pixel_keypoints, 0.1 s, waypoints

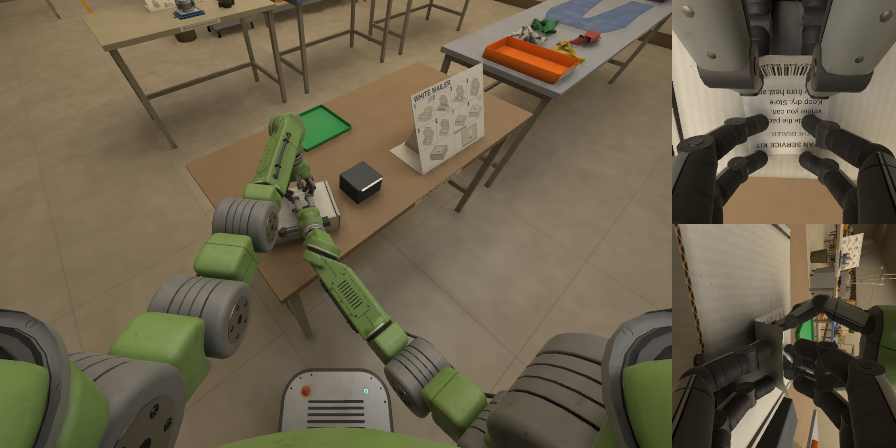R -103 -57 809, -28 -51 81, -11 -82 -56, 18, tips 19 -18 146, 18 16 146, -18 16 146, -18 -16 146. L -125 -100 865, 0 56 83, -95 25 -17, 28, tips 20 22 147, 18 -21 147, -18 -23 146, -18 22 146. Base. Head 0 55. Camera 745, 0 -57 -82

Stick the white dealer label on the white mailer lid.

R474501501468477498466466505t500506498i500493498m500493498r500507498 L458419508454461506471455508t499501500i500491502m500500500r500501501 B500500500 E500500
